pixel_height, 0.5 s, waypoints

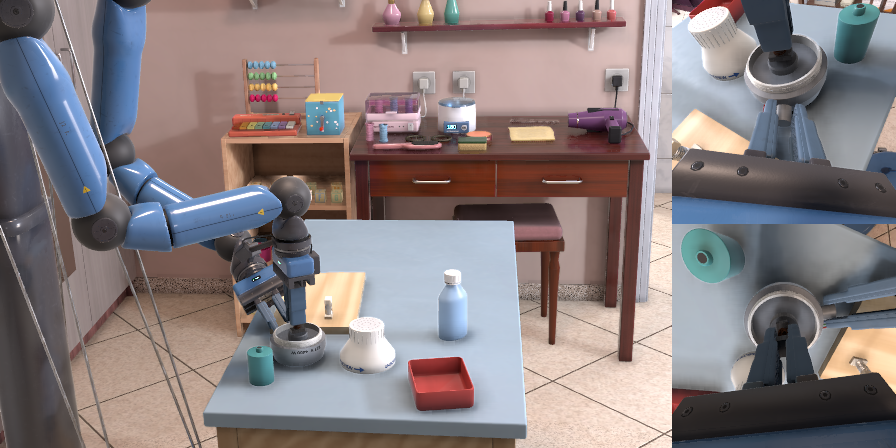R -105 746 1646, -1 100 0, -35 0 94, 12. L -133 797 1710, 46 50 -73, -88 35 -32, 18. Base. Camera 830, -1 33 94, 100 4 0

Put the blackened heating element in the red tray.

R298295124500496497488 L283326033500500500482 B500500500
